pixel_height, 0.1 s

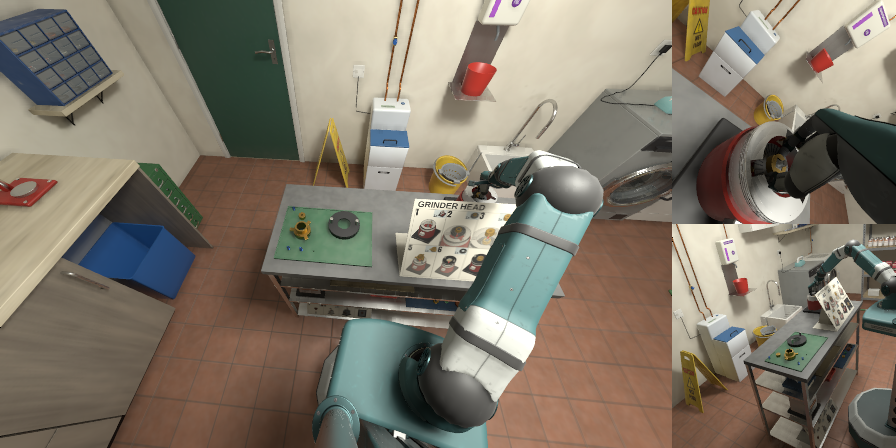R 568 659 598, 17 98 -6, 32 0 95, 15, tips 15 26 124, 15 68 125, 6 45 62. Base. Camera 796, 0 82 57, 100 0 0

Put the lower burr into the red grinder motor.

R480193140500500500501t500500500i500500500m500500500 B500500500
